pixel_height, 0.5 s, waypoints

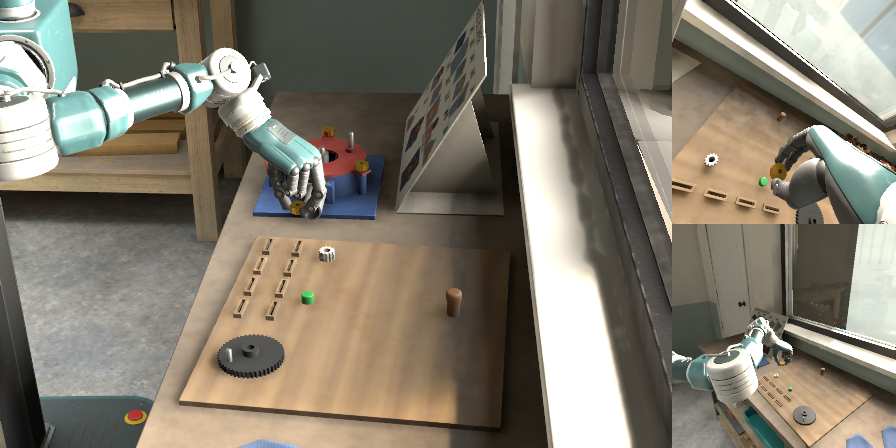R -78 746 1451, 1 100 0, 93 -1 -36, 17, tips 15 30 124, 24 63 125, 6 60 126, -11 43 56, -22 41 51. Base. Camera 906, -1 47 88, 100 3 0

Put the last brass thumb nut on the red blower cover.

R281164133501437500485t501515496i499493497m500493497r500500500l501500500 B500500500
